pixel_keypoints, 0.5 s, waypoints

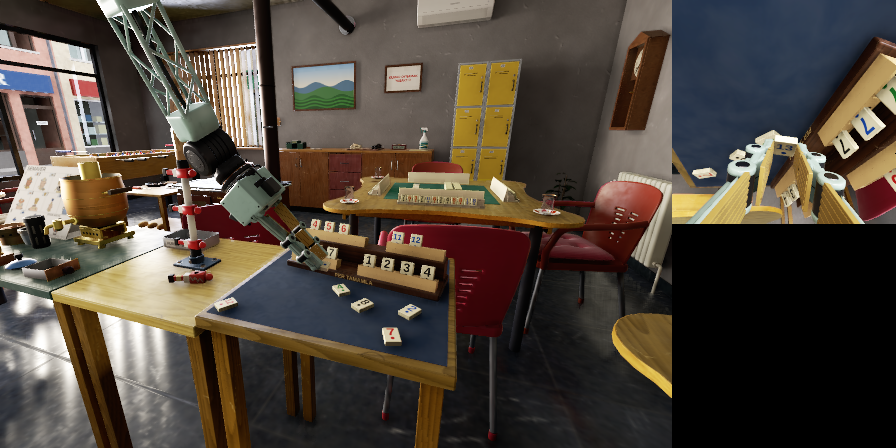R -52 77 751, 69 71 14, 27 -44 86, 28. Base. Camera 370, -1 -96 -29

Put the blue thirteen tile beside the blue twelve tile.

R491453454511526484522511455 B500500500
